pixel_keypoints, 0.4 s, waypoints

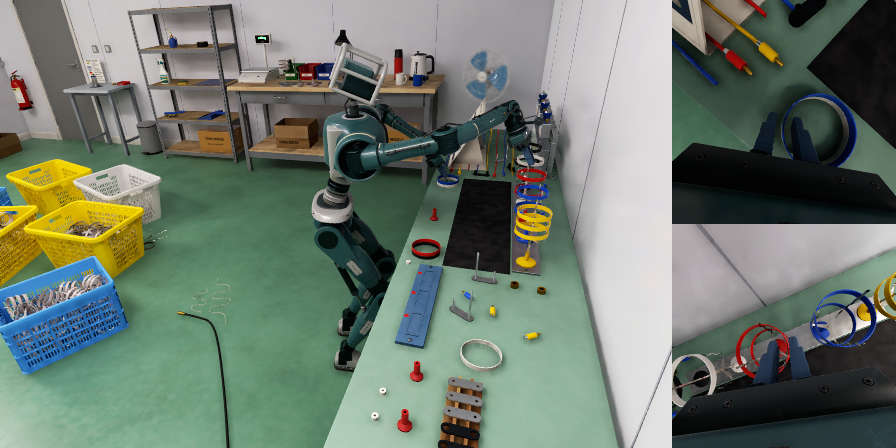R 725 -233 1639, 48 86 19, -50 44 -75, 15. L 541 -253 2218, 54 69 47, 18 45 -87, 22. Base. Camera 887, -6 -88 -47

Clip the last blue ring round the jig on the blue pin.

R680362500 L595396500606425504605423496 B500500500
